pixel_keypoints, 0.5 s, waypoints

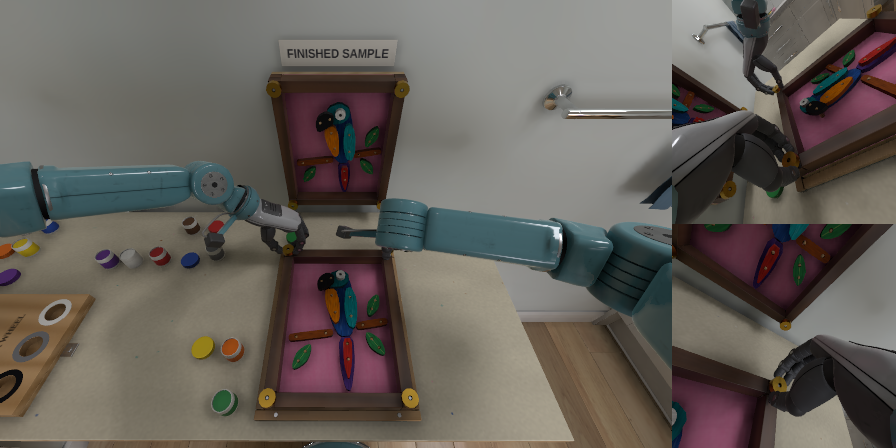R 114 54 605, -1 66 75, 36 -70 62, 17, tips 14 30 124, 23 62 124, 6 62 125. L -107 52 606, 0 66 75, -97 18 -16, 17, tips 15 -31 124, 24 -64 125, 6 -62 124. Base. Head 0 49. Camera 553, 0 -66 -75

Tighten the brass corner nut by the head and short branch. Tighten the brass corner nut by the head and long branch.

R559478499547538512555532486t503516495i499493498m500493497 L442478496447532506455538486t502485496i499509498m500506498 B500500500 E500500
